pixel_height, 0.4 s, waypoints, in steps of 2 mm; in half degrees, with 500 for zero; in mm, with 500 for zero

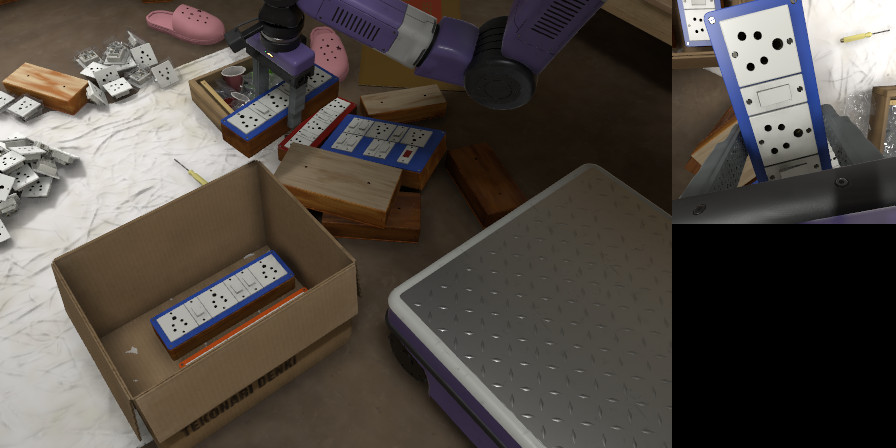R -94 701 849, -9 99 8, -73 -12 67, 69. Camera 1006, 1 77 64, 100 -1 0

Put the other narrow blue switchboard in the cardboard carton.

R250167152494512495491
